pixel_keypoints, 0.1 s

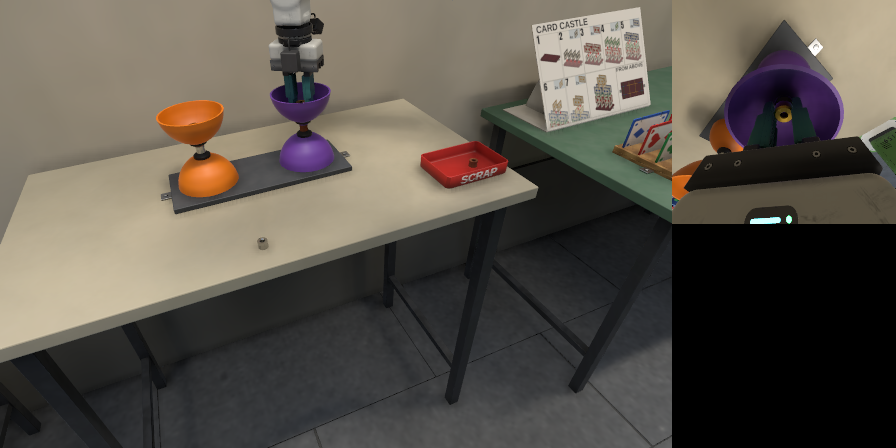R -72 -250 853, 4 79 61, 97 12 -22, 24. Base. Camera 461, -5 -79 -61

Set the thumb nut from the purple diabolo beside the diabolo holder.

R459229501460321493470320508 B500500500
